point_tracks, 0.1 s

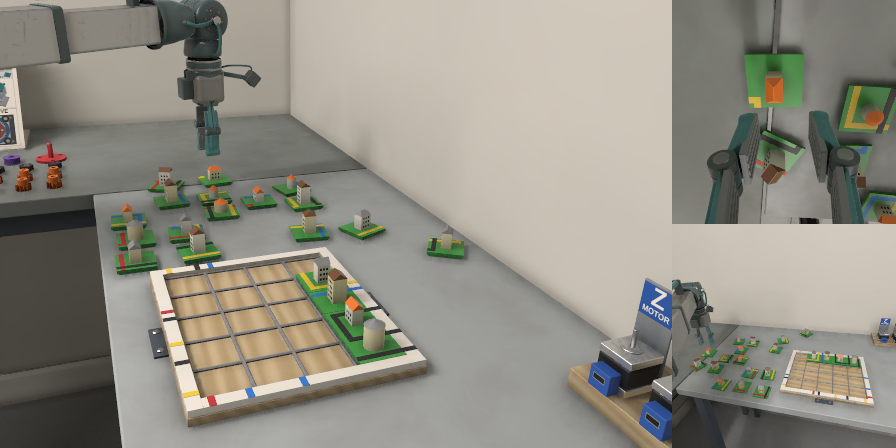R -242 -150 1209, -2 93 38, 49 34 -80, 36. Base. Camera 404, 2 -93 -38
0: (203.7, 79.7, 1.164)
1: (202.6, 140.2, 1.232)
2: (212.3, 147.3, 1.186)
base: (0.000, 0.000, 0.000)

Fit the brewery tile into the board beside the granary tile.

0: (202.3, 83.4, 1.174)
1: (201.5, 143.0, 1.242)
2: (210.2, 150.4, 1.196)
